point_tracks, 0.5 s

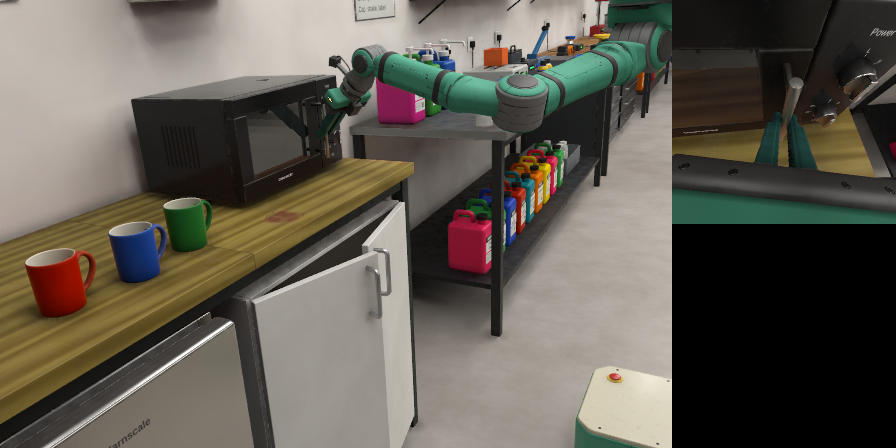R -33 -254 1658, -43 53 73, 72 -29 63, 12. Camera 1380, -8 -94 -33
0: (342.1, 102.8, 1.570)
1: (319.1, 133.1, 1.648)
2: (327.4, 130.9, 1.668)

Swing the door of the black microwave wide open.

0: (350.8, 103.8, 1.549)
1: (328.2, 133.7, 1.630)
2: (333.4, 132.3, 1.643)
